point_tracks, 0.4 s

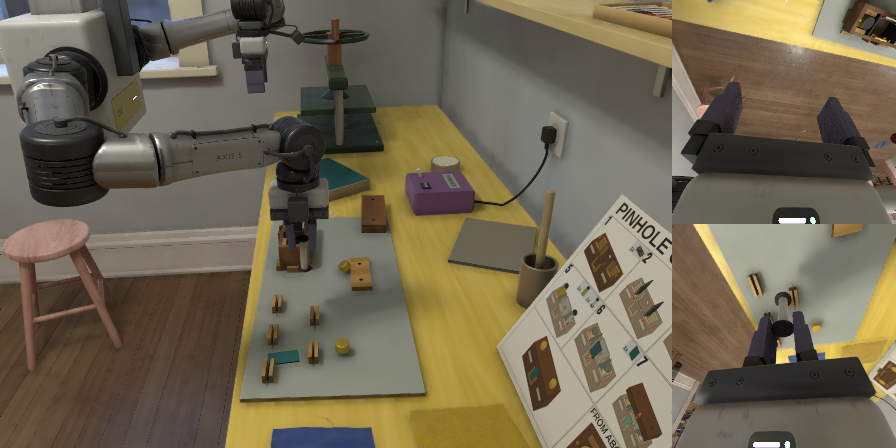R -58 27 949, 3 89 45, 100 -3 -1, 23. L -181 -326 1275, 3 89 46, 6 45 -89, 94. Base. Camera 607, -3 -89 -46
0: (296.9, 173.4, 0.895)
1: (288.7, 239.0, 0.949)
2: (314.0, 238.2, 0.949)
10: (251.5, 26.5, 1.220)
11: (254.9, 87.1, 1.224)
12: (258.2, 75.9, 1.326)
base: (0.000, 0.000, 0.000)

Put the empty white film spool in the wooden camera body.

0: (288.8, 153.9, 0.984)
1: (287.6, 214.6, 1.039)
2: (298.4, 214.3, 1.039)
10: (251.4, 26.5, 1.220)
11: (254.8, 87.1, 1.224)
12: (258.1, 75.9, 1.326)
